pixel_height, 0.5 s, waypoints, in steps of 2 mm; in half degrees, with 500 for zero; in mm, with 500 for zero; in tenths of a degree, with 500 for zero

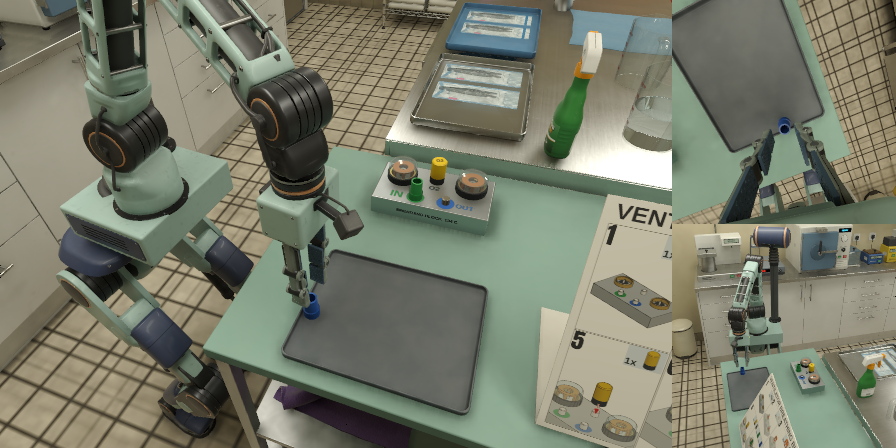R -53 513 417, 0 100 0, -48 0 -87, 37. Base. Camera 1452, -2 69 72, 100 3 0

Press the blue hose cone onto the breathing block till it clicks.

R308285465499500500500 B500500500
